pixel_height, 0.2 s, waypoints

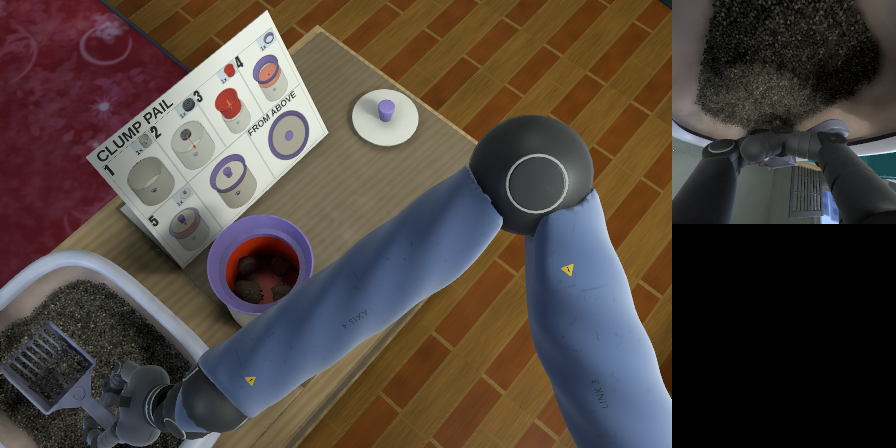R -363 1024 137, -69 72 12, -11 7 -99, 0, tips 0 -3 165, 15 -24 120, -15 32 178. Base. Camera 1173, 0 92 40, 100 0 0

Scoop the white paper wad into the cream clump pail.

R109398150500500500500t500506497i500500500m500484495 B500501501
